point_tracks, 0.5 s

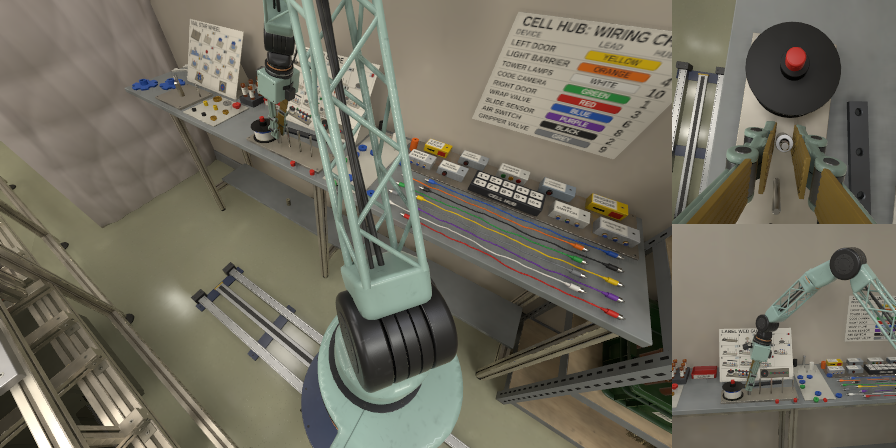R -233 -376 1014, -21 50 84, 58 -63 52, 20. Base. Camera 612, 0 -63 -77
0: (277.6, 102.8, 0.913)
1: (273.6, 131.8, 1.003)
2: (280.5, 127.4, 1.024)
base: (0.000, 0.000, 0.000)

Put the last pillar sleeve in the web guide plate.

0: (276.7, 97.0, 0.897)
1: (271.4, 127.8, 0.984)
2: (281.0, 121.9, 1.012)
